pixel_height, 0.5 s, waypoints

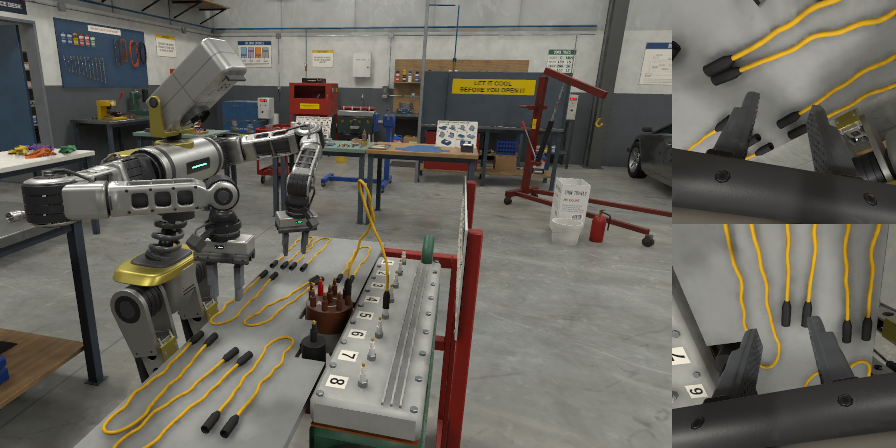R -215 414 891, 0 100 0, -99 0 17, 41. L -113 470 1310, -8 97 21, -93 0 -36, 42. Base. Camera 610, 0 28 96, 100 -2 0

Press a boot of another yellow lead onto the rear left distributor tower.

R226292196 L279247129529530507509 B500500500
